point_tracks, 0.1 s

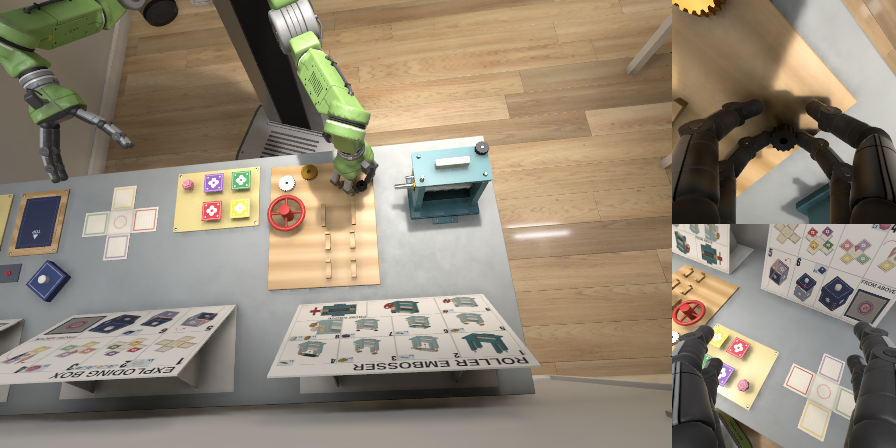R -503 -134 807, 43 85 30, -87 48 -11, 126, tips 18 -74 147, 18 74 147, -18 74 147, -18 -74 147. L 51 -111 986, 12 34 93, 72 -68 15, 38, tips 18 27 146, 18 -26 146, -18 -19 148, -18 19 148. Base. Camera 918, -12 -33 -94
0: (53.8, 103.2, 0.771)
1: (124.4, 142.0, 0.816)
2: (57.8, 174.5, 0.799)
3: (0.018, -0.074, 0.147)
4: (0.018, 0.074, 0.147)
5: (-0.018, 0.074, 0.147)
6: (-0.018, -0.074, 0.147)
10: (351.6, 155.4, 0.874)
11: (363.4, 171.5, 0.990)
12: (347.3, 186.7, 0.981)
13: (0.018, 0.027, 0.146)
14: (0.018, -0.026, 0.146)
15: (-0.018, -0.019, 0.148)
16: (-0.018, 0.019, 0.148)
base: (0.000, 0.000, 0.000)

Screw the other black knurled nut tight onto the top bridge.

0: (53.9, 103.2, 0.770)
1: (124.5, 142.0, 0.815)
2: (57.8, 174.4, 0.799)
10: (350.9, 148.8, 0.846)
11: (363.2, 166.2, 0.962)
12: (346.5, 181.7, 0.953)
14: (0.018, -0.027, 0.146)
15: (-0.018, -0.007, 0.145)
16: (-0.018, 0.007, 0.145)
